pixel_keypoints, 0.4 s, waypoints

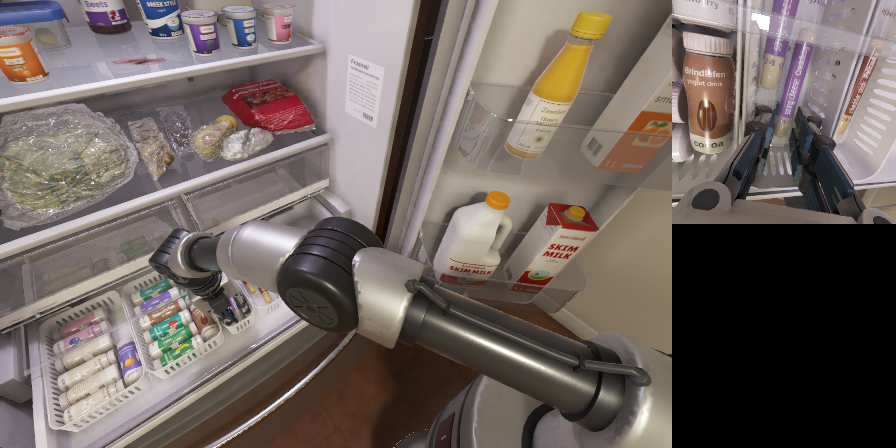R -239 211 730, 13 61 78, 83 -50 25, 22. Camera 706, 4 -70 -71

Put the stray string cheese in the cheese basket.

R380571437381628426414600453
